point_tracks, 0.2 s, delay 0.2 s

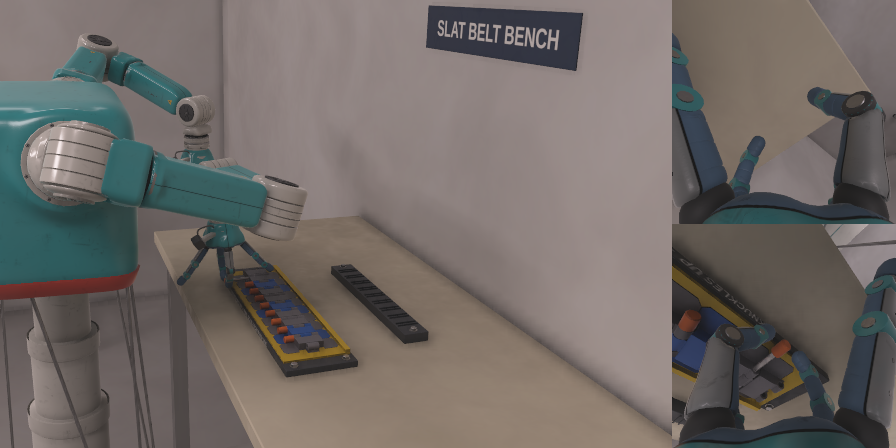R -223 111 1558, 2 95 31, -35 -28 89, 28, tips 0 -21 123, 92 0 112, 0 21 123, -92 0 112. L -330 -58 1837, -2 96 29, -93 8 -35, 62, tips 0 37 123, 97 0 108, 0 -38 123, -96 0 108. Base. Camera 586, 3 -96 -29
0: (221.4, 221.2, 1.521)
1: (228.1, 281.5, 1.537)
2: (222.9, 273.4, 1.580)
3: (0.000, -0.021, 0.123)
4: (0.092, 0.000, 0.112)
5: (0.000, 0.021, 0.123)
6: (-0.092, 0.000, 0.112)
10: (196.0, 149.6, 1.802)
11: (180.4, 200.1, 1.822)
12: (214.4, 197.6, 1.851)
13: (0.000, 0.037, 0.123)
14: (0.097, 0.000, 0.108)
15: (0.000, -0.038, 0.123)
16: (-0.096, 0.000, 0.108)
base: (0.000, 0.000, 0.000)

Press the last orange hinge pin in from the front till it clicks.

0: (214.7, 221.3, 1.509)
1: (221.6, 282.5, 1.520)
2: (217.6, 274.8, 1.564)
3: (0.000, -0.020, 0.123)
4: (0.095, 0.000, 0.109)
5: (0.000, 0.020, 0.124)
6: (-0.095, 0.000, 0.110)
10: (196.0, 149.5, 1.802)
11: (180.4, 200.1, 1.822)
12: (214.3, 197.6, 1.851)
13: (0.000, 0.038, 0.123)
14: (0.097, 0.000, 0.109)
16: (-0.097, 0.000, 0.108)
